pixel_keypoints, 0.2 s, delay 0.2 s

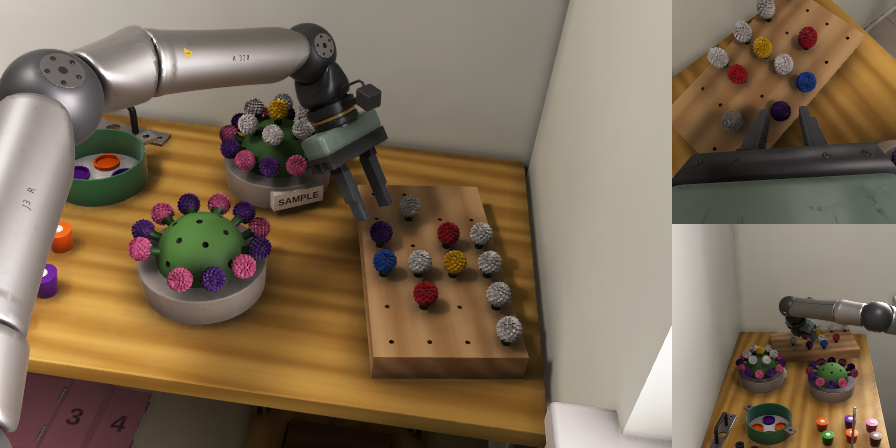R 49 -27 1047, 39 89 22, -68 44 -59, 38. Camera 736, 4 -78 -62

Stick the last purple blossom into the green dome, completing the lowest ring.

R505350504551457504524482504
